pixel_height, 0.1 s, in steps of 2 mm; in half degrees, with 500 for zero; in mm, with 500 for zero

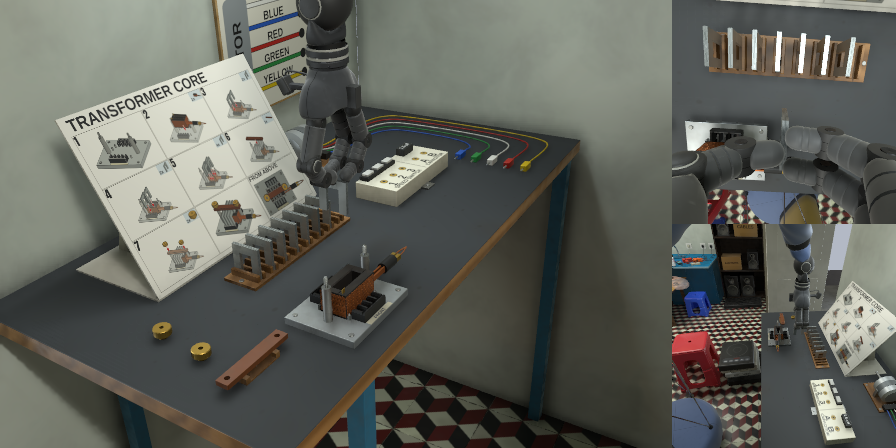R -23 424 965, 0 100 1, 55 -1 84, 0, tips 0 -11 159, 15 10 160, -15 10 160. Camera 1390, -2 46 89, 100 5 0

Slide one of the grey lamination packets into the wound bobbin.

R338194483499500500500t500505496i500496498m500495498
